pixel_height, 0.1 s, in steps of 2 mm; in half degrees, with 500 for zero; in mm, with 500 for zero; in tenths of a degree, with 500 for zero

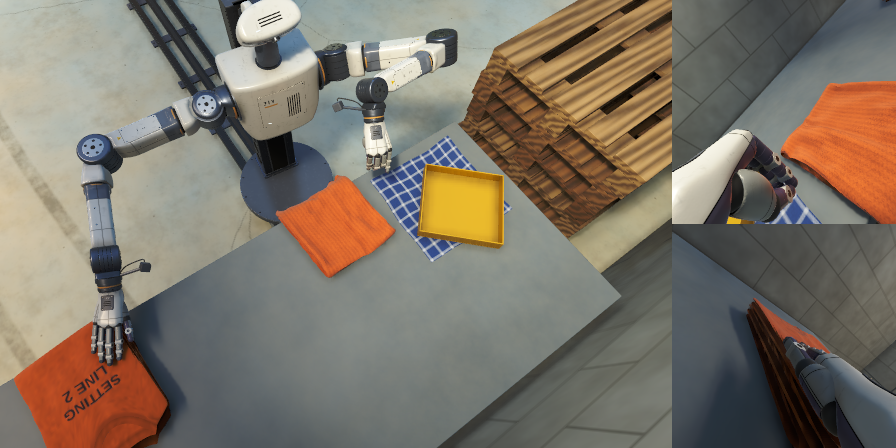R -575 1201 188, 4 91 -41, 10 -41 -90, 29, tips 55 104 74, 27 143 98, 4 154 102, -18 145 98, -40 124 85. L 124 1075 673, 3 99 -17, -16 17 97, 0, tips 15 -44 123, 21 -52 126, 5 -49 125, -12 -51 121, -28 -88 109. Base. Camera 2006, 2 91 40, 100 -2 0

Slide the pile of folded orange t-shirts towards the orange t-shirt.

R127331400501500500499t500500500i500502496m500499500r500500500l500501499 L369164466t502488495i499510496m499503498r500500500l500499500 B500500500
